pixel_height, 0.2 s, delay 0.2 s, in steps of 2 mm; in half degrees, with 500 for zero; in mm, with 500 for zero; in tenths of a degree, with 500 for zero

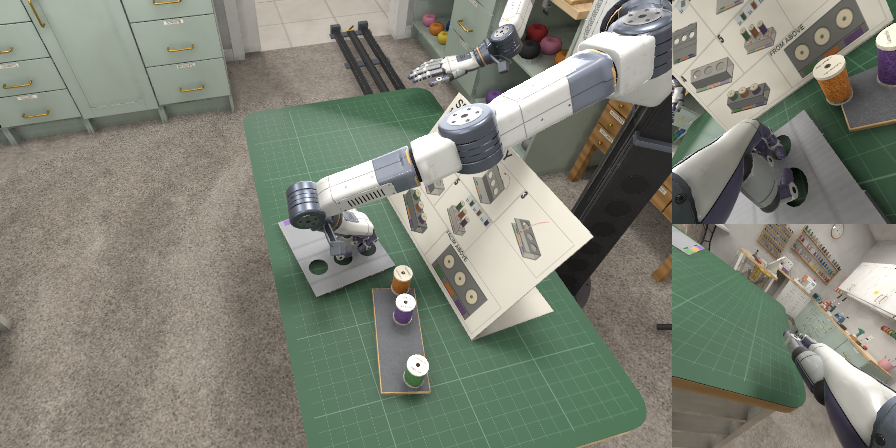R 315 775 1170, -29 96 0, -96 -29 1, 30, tips 56 104 74, 27 144 97, 4 153 102, -17 145 98, -40 122 85. L 44 814 601, 0 100 0, -91 0 -42, 8, tips 18 -28 106, 18 -58 107, 7 -43 65, -10 -41 59, -21 -41 53. Base. Camera 1593, 0 76 65, 100 0 0

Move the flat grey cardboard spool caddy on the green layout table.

R441098408500500500499t500500500r500500500 L354246396500498500499t499500500i500503499m500499501r500500501l500500501 B500500500
